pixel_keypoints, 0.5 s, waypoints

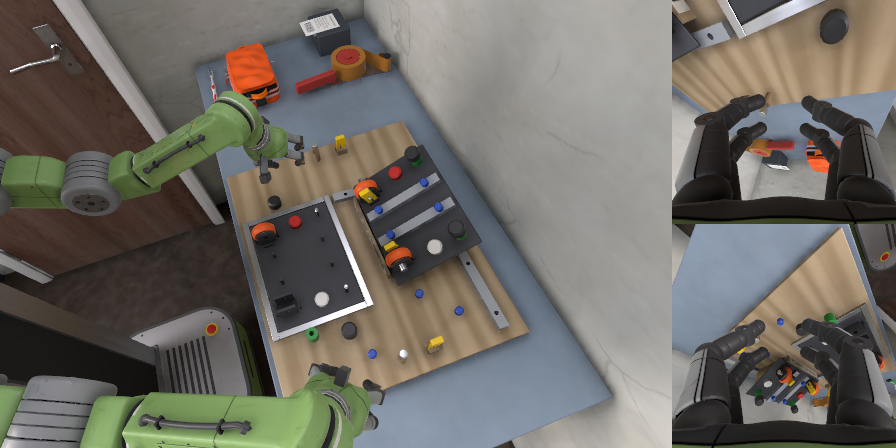R 18 268 629, 19 21 96, -93 -28 24, 40, tips 18 -28 146, 18 28 146, -18 28 146, -18 -28 147. L -120 -161 925, 25 9 96, -97 7 24, 39, tips 18 27 146, 18 -29 147, -18 -29 147, -18 28 146. Base. Camera 856, -8 -49 -87

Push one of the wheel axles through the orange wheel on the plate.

R495771500528756499492734501t500500500i500500500m500500500r500500500 L452391547460368524475368533t500487497i500520495m500520495r500481495 B500500500
